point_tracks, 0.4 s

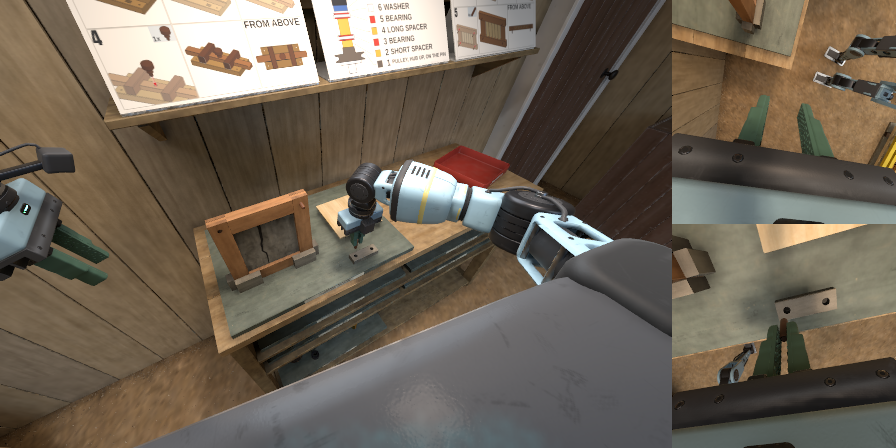R 60 46 714, -3 67 74, 88 -34 34, 9. L -349 60 357, 20 60 77, 51 61 -61, 34. Base. Head -20 45. Camera 659, 0 -71 -71
0: (360.0, 209.5, 0.624)
1: (351.5, 240.7, 0.709)
2: (359.8, 237.1, 0.718)
10: (-14.4, 211.5, 0.264)
11: (91.8, 278.1, 0.341)
12: (94.9, 251.6, 0.374)
base: (0.000, 0.000, 0.000)
head: (-0.349, 0.784)

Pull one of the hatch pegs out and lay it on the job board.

0: (358.9, 214.5, 0.651)
1: (353.2, 244.9, 0.733)
2: (358.8, 242.4, 0.740)
10: (-14.7, 211.5, 0.264)
11: (91.6, 278.1, 0.341)
12: (94.7, 251.6, 0.374)
head: (-0.347, 0.784)
